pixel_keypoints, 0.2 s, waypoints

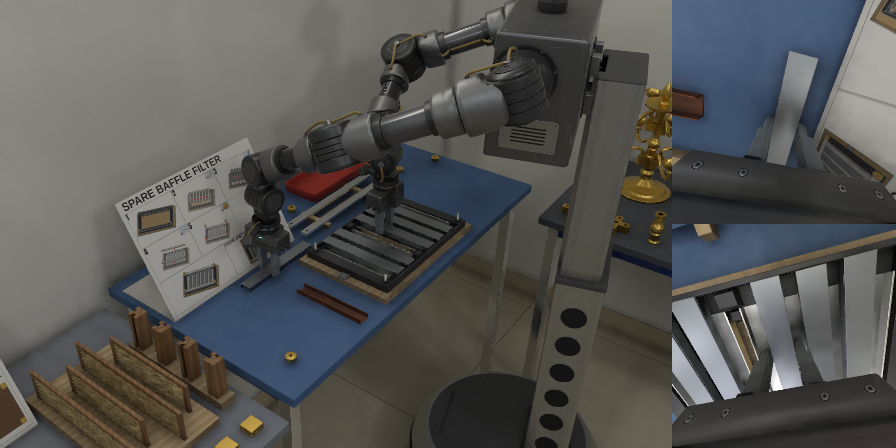R 128 5 1941, 1 84 54, 61 -43 66, 32. L -167 111 1830, 1 84 54, -78 -33 53, 29. Base. Camera 1949, -1 -84 -54

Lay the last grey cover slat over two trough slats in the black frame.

R548443500540510498553494502 L430505500430562496436567504 B500500500
